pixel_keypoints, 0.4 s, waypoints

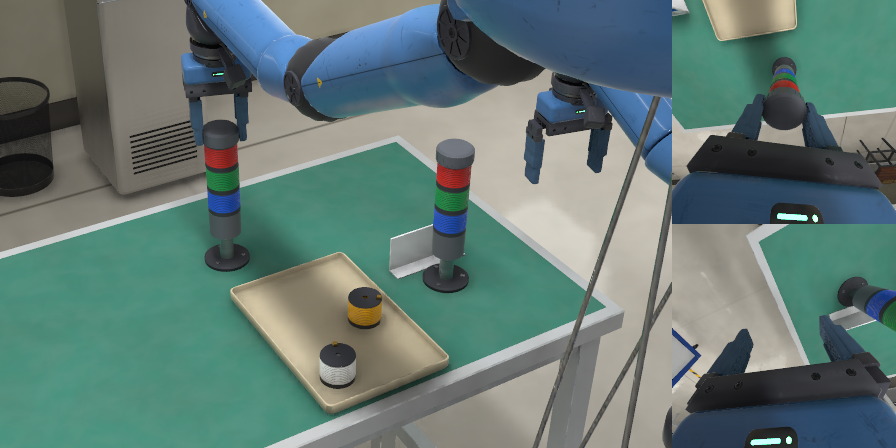R 342 -85 1680, -1 83 56, -95 17 -27, 94. L -172 -136 1662, 0 83 56, -98 12 -18, 54. Base. Camera 1045, 1 -83 -56

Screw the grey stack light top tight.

R736308499759405499692423499 L381254498370354513399375484 B500500500
